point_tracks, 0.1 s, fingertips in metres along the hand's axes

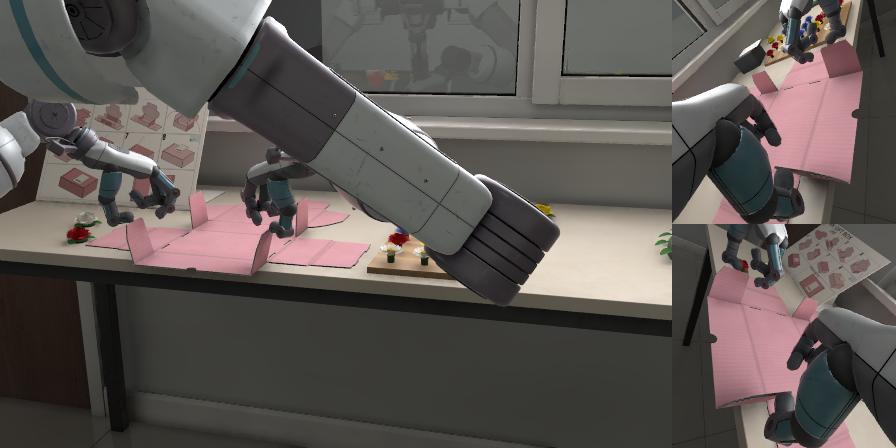R -122 12 1361, -8 92 38, -61 -35 71, 21, tips 26 31 128, 25 90 135, 9 54 93. L -360 -4 1430, 15 93 32, -93 25 -27, 21, tips 26 -31 127, 25 -90 135, 8 -54 93. Base. Camera 1199, -2 -96 -28
0: (270.5, 165.8, 1.316)
1: (273.5, 233.5, 1.347)
2: (261.0, 225.5, 1.376)
3 thumb: (0.026, 0.031, 0.128)
4 index: (0.025, 0.090, 0.135)
5 middle: (0.009, 0.054, 0.093)
10: (128.4, 159.7, 1.391)
11: (132.9, 223.6, 1.425)
12: (154.4, 218.4, 1.436)
13 thumb: (0.026, -0.031, 0.127)
14 index: (0.025, -0.090, 0.135)
15 middle: (0.008, -0.054, 0.093)
base: (0.000, 0.000, 0.000)

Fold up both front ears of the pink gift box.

0: (255.7, 167.1, 1.325)
1: (258.3, 234.0, 1.357)
2: (249.9, 225.4, 1.389)
3 thumb: (0.026, 0.032, 0.130)
4 index: (0.024, 0.090, 0.135)
10: (142.4, 161.5, 1.386)
11: (147.5, 225.5, 1.419)
12: (167.4, 219.3, 1.436)
13 thumb: (0.027, -0.032, 0.129)
15 middle: (0.009, -0.054, 0.093)
